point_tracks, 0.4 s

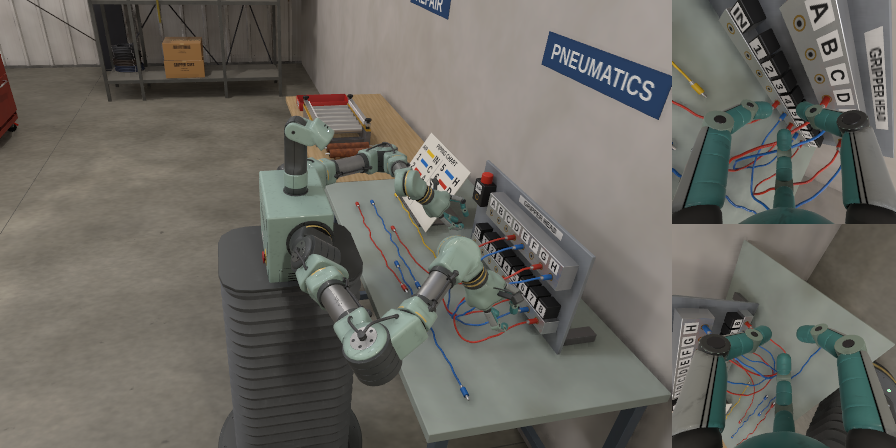R 388 212 1181, 57 62 53, -80 58 17, 32, tips 0 -24 146, 21 12 147, -20 12 147. L 399 -15 1643, 77 45 45, 60 -75 -27, 31, tips 0 24 147, 20 -11 147, -20 -11 147. Base. Camera 1112, 4 -85 -52
0: (480.7, 285.6, 1.117)
1: (511.9, 308.4, 1.177)
2: (492.9, 320.6, 1.186)
3: (0.000, -0.024, 0.146)
4: (0.021, 0.012, 0.147)
5: (-0.020, 0.012, 0.147)
10: (433.2, 200.7, 1.590)
11: (463.9, 212.4, 1.637)
12: (453.5, 224.2, 1.650)
13: (0.000, 0.024, 0.147)
14: (0.020, -0.011, 0.147)
15: (-0.020, -0.011, 0.147)
base: (0.000, 0.000, 0.000)

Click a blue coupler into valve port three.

0: (480.7, 285.2, 1.118)
1: (511.9, 308.1, 1.178)
2: (493.0, 320.3, 1.186)
3: (0.000, -0.024, 0.147)
10: (446.4, 204.3, 1.613)
11: (481.2, 216.3, 1.631)
12: (472.1, 229.4, 1.641)
13: (0.000, 0.023, 0.147)
14: (0.021, -0.012, 0.147)
15: (-0.020, -0.012, 0.147)
